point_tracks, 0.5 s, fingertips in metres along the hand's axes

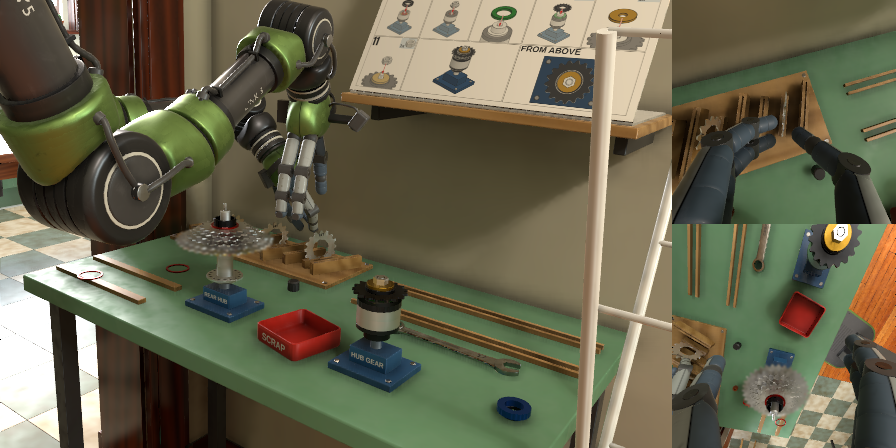R -42 -41 963, -5 96 28, -27 26 -93, 126, tips 0 -75 146, 12 74 147, -12 74 147. L -52 -4 1231, 35 80 49, 52 26 -81, 16, tips 0 17 145, 12 -16 147, -12 -16 147. Base. Camera 435, 5 -96 -28
0: (308.9, 110.1, 0.930)
1: (320.3, 184.1, 1.031)
2: (288.7, 206.5, 0.896)
3 thumb: (0.000, -0.075, 0.146)
4 index: (0.012, 0.074, 0.147)
5 middle: (-0.012, 0.074, 0.147)
10: (280.4, 165.7, 1.172)
11: (311.2, 223.3, 1.216)
12: (301.6, 218.2, 1.245)
13 thumb: (0.000, 0.017, 0.145)
14 index: (0.012, -0.016, 0.147)
15 middle: (-0.012, -0.016, 0.147)
base: (0.000, 0.000, 0.000)

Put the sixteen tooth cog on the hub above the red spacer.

0: (309.2, 110.2, 0.930)
1: (320.5, 184.2, 1.031)
2: (288.9, 206.5, 0.896)
10: (287.0, 179.0, 1.186)
11: (316.0, 234.7, 1.234)
12: (308.9, 230.7, 1.256)
13 thumb: (0.000, 0.012, 0.145)
14 index: (0.012, -0.011, 0.147)
15 middle: (-0.012, -0.011, 0.147)
